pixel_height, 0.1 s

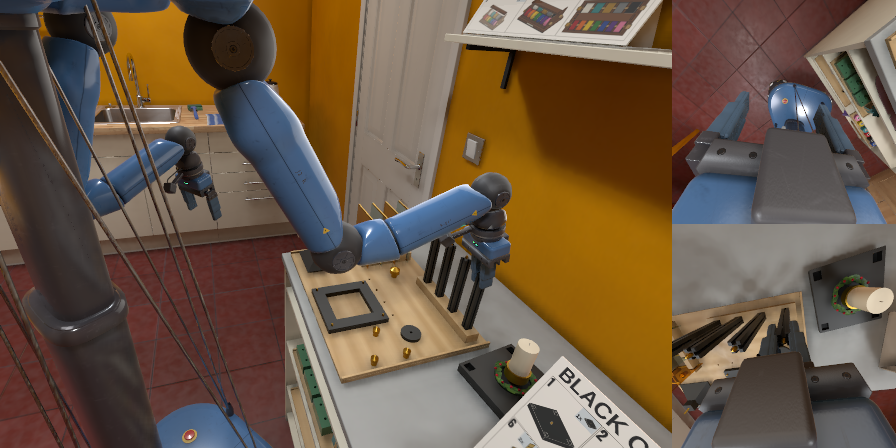R 361 489 672, 20 98 7, 32 0 -95, 18. L -360 513 979, 11 98 18, 85 0 -52, 94. Base. Camera 671, 3 48 88, 100 -6 0

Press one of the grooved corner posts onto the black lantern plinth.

R481278181500500500482 L203209157 B500500500
